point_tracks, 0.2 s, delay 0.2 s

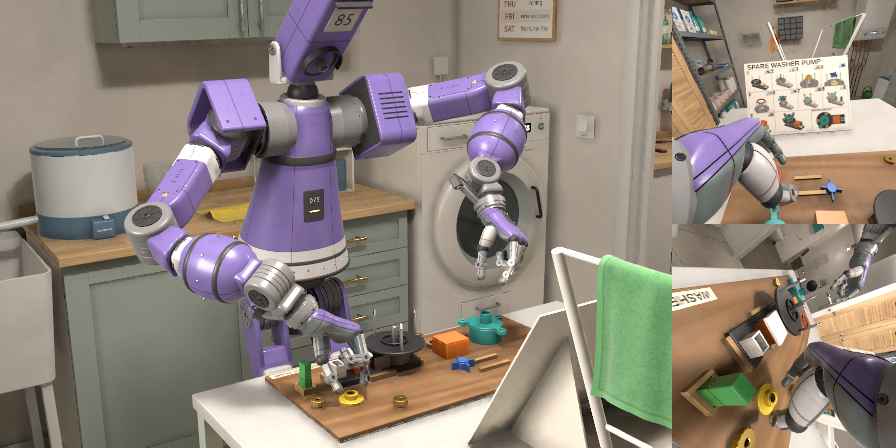R 25 275 1450, 28 94 -21, 86 -15 48, 22, tips 15 21 124, 15 72 125, 7 43 74, -10 40 66. L 305 101 1620, -31 95 -11, -71 -15 69, 19, tips 15 -23 124, 15 -70 125, 6 -44 74, -10 -40 66. Base. Camera 665, -3 -97 -24
0: (330.2, 315.0, 1.475)
1: (339.0, 384.1, 1.440)
2: (359.5, 378.4, 1.460)
3: (0.015, 0.021, 0.124)
4: (0.015, 0.072, 0.125)
5: (0.007, 0.043, 0.074)
6: (-0.010, 0.040, 0.066)
10: (509.3, 216.4, 1.633)
11: (483.4, 272.9, 1.634)
12: (500.4, 276.8, 1.607)
13: (0.015, -0.023, 0.124)
14: (0.015, -0.070, 0.125)
15: (0.006, -0.044, 0.074)
16: (-0.010, -0.040, 0.066)
base: (0.000, 0.000, 0.000)

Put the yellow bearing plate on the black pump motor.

0: (330.2, 324.3, 1.481)
1: (339.0, 393.5, 1.445)
2: (359.5, 387.6, 1.465)
10: (509.3, 216.5, 1.633)
11: (483.4, 272.9, 1.634)
12: (500.3, 276.8, 1.607)
13: (0.015, -0.023, 0.125)
14: (0.015, -0.070, 0.126)
